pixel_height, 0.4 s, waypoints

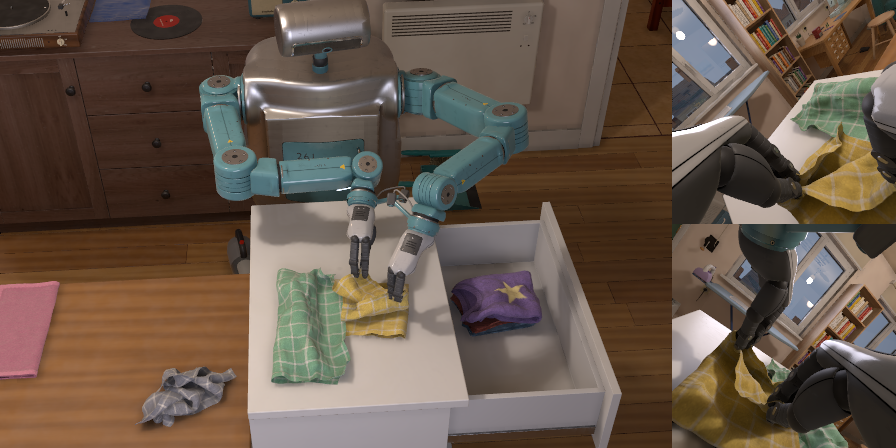R 31 1329 1412, -3 89 -45, -21 -45 -87, 0, tips 14 38 125, 21 49 125, 3 48 126. L 96 1316 1332, -14 99 -8, 37 13 92, 0, tips 15 -38 125, 21 -50 125, 4 -49 126. Base. Camera 1600, -1 65 76, 100 2 0

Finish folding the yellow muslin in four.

R360270273500500499500t501509497i499495498m501497499 L395294281500500500500t501491497i499505498m500503499 B500500500
